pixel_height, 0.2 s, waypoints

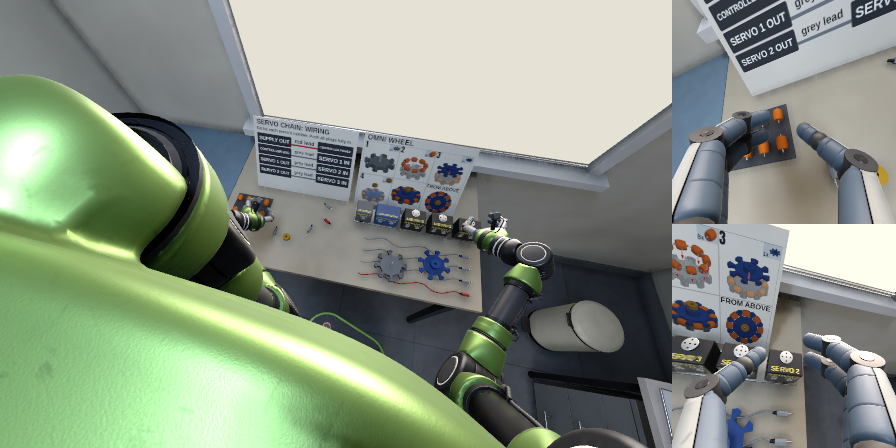R 476 743 380, 24 53 81, 95 -28 -10, 39, tips 0 -28 145, 12 28 146, -12 28 146. L -282 845 487, 6 64 77, 83 39 -39, 28, tips 0 22 145, 12 -23 146, -12 -23 146. Base. Camera 969, 0 90 44, 100 0 0

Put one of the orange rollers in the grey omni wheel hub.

R480219227500500500503t500497500i500501501m500501501 L256208094505499503498t500498500i500502500m500502500
